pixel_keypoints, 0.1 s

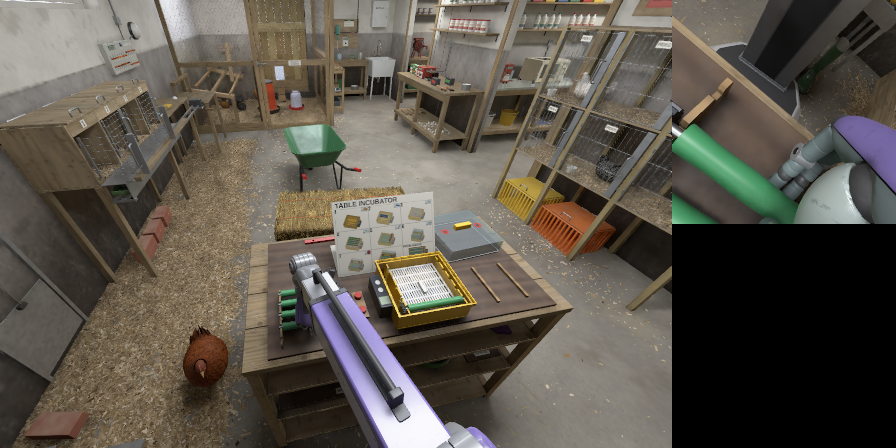R -74 323 890, -6 56 82, 18 82 -54, 22, tips 15 29 122, 24 66 123, 7 66 123, -9 32 79, -18 32 70. Base. Camera 1696, 0 -79 -62

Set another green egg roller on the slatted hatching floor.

R477627500476637495478648505t502521493i499493498m499489497r500499496l501499496 B500500500
